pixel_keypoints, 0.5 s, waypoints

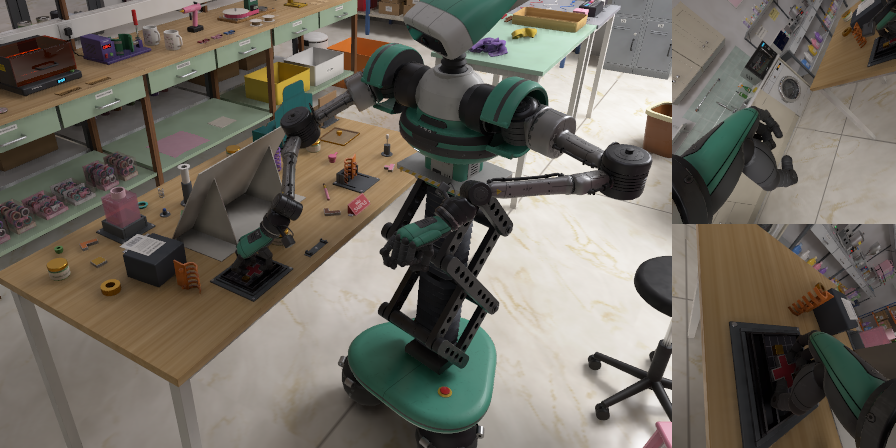R -221 132 1660, 0 76 65, -96 17 -20, 16, tips 16 25 105, 17 67 108, 6 45 64, -10 43 57, -22 42 52. L 140 101 1293, -22 93 29, 94 12 33, 18, tips 17 -24 106, 17 -70 108, 6 -44 74, -10 -40 66, -21 -39 60. Base. Camera 1004, 0 -85 -53

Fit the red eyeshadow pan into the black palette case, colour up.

R414522500421571499414573501t500504499i501494498m500500499r500500499l500500499 L580490500574571501555569499t501500500i500500500m500500500r500500500l501500500
